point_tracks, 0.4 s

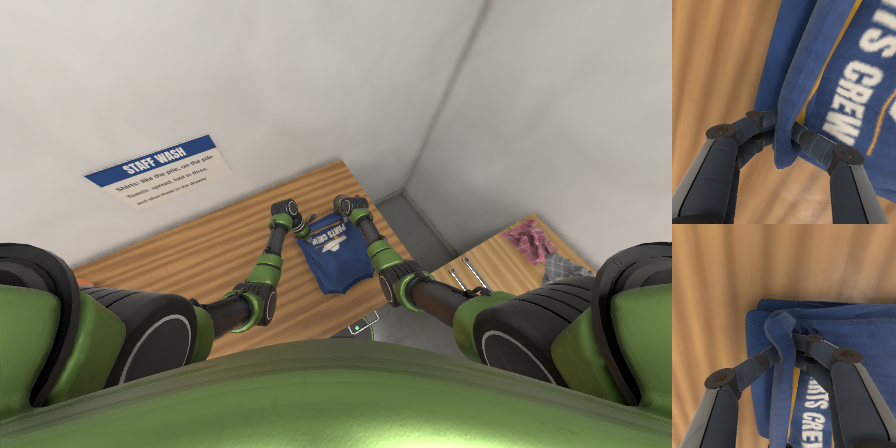R 26 -36 1059, -2 36 93, 60 75 -28, 4, tips 0 -9 143, 12 12 145, -12 11 145. L -143 50 1015, -3 22 97, 70 70 -14, 3, tips 0 10 143, 12 -11 145, -12 -10 145. Base. Head 0 63. Camera 1823, 0 -45 -89
0: (341.8, 204.2, 0.947)
1: (339.1, 213.5, 1.062)
2: (342.1, 217.2, 1.055)
3: (0.000, -0.009, 0.143)
4: (0.012, 0.012, 0.145)
5: (-0.012, 0.011, 0.145)
10: (300.3, 228.8, 0.898)
11: (305.1, 235.9, 1.013)
12: (301.7, 232.2, 1.016)
13: (0.000, 0.010, 0.143)
14: (0.012, -0.011, 0.145)
15: (-0.012, -0.010, 0.145)
base: (0.000, 0.000, 0.000)
head: (-0.002, 1.099)

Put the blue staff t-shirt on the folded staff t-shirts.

0: (341.2, 203.7, 0.948)
1: (337.6, 211.9, 1.066)
2: (342.6, 217.9, 1.055)
3: (0.000, -0.019, 0.145)
4: (0.012, 0.018, 0.146)
5: (-0.012, 0.018, 0.147)
10: (299.9, 228.2, 0.899)
11: (305.9, 236.5, 1.013)
12: (300.2, 230.6, 1.018)
13: (0.000, 0.019, 0.145)
14: (0.012, -0.018, 0.146)
15: (-0.012, -0.018, 0.146)
